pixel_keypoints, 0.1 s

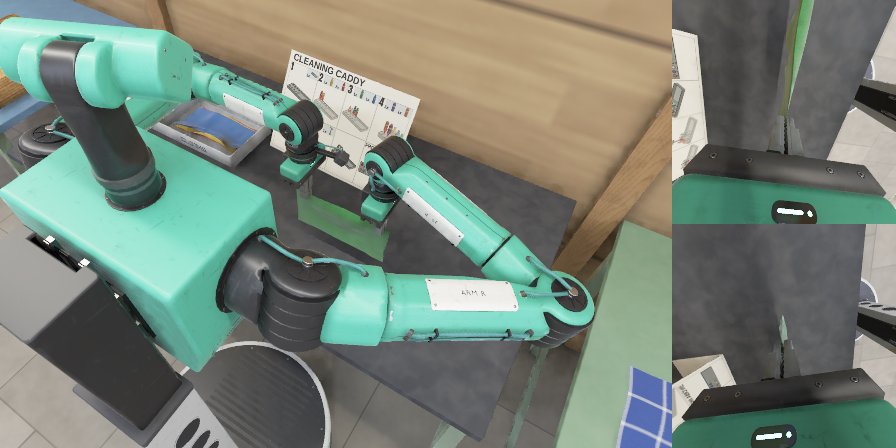R 98 9 1008, 0 61 79, -53 67 -52, 2. L -71 -75 1073, 0 62 79, -54 66 -52, 2. Base. Camera 1008, 0 -61 -79

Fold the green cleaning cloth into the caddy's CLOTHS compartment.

R547450500544500498541507502 L466395500467454502471448498 B500544500
